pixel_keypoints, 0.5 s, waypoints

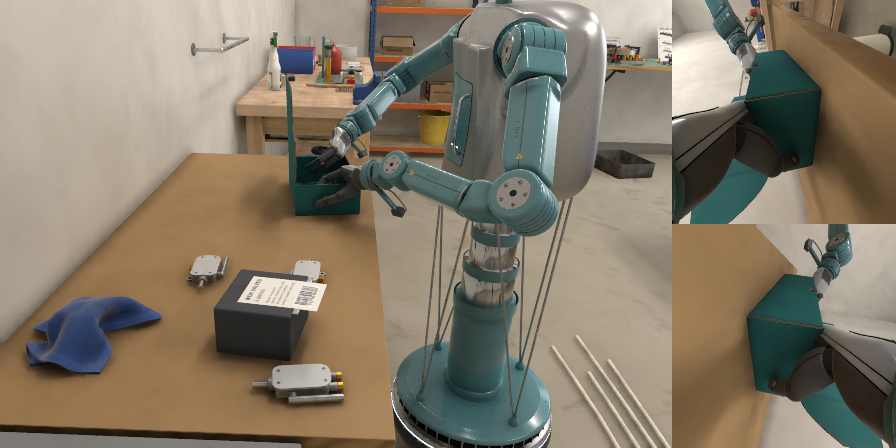R -66 -149 1448, -82 57 3, 13 23 -96, 17, tips 16 31 124, 21 61 124, 4 64 124. L -37 -59 1240, -84 50 20, 13 55 -82, 15, tips 16 -31 124, 21 -60 124, 5 -63 125. Base. Camera 1331, 2 -92 -40

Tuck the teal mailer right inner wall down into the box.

R514361492476398498477401486t499492500i500510501m500507501 L530401490487450483484434496t499509501i500489502m500492501 B500500500
